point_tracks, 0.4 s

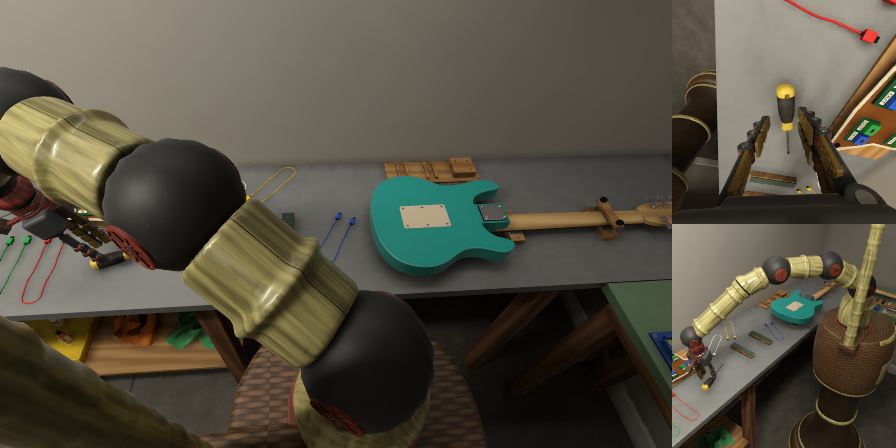R -577 58 903, 22 53 82, -41 -72 57, 46. Base. Camera 832, 3 -62 -78
0: (56.4, 220.8, 0.804)
1: (98.3, 257.4, 0.884)
2: (97.0, 237.1, 0.921)
base: (0.000, 0.000, 0.000)

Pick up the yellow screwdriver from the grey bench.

0: (65.6, 230.7, 0.835)
1: (105.2, 264.9, 0.916)
2: (103.4, 244.9, 0.953)
